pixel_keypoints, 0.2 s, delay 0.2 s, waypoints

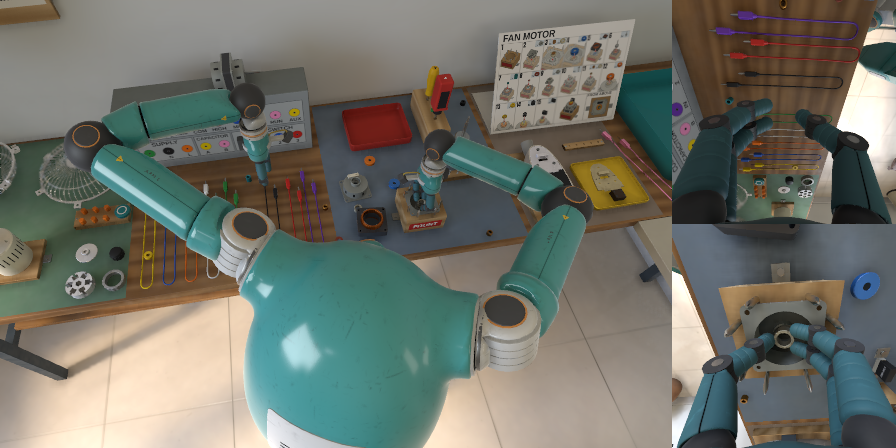R 238 -63 1211, 0 50 86, -16 -85 50, 16, tips 0 -19 146, 12 14 145, -12 14 147. L -179 -124 1092, 0 54 84, 16 83 -53, 25, tips 0 22 146, 12 -21 147, -12 -20 147. Base. Camera 1068, -1 -52 -85

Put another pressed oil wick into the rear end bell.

R593426500586475499582455502t500498500i500502500m500502500 L420374499t500500500i500501499m500501499 B500500500
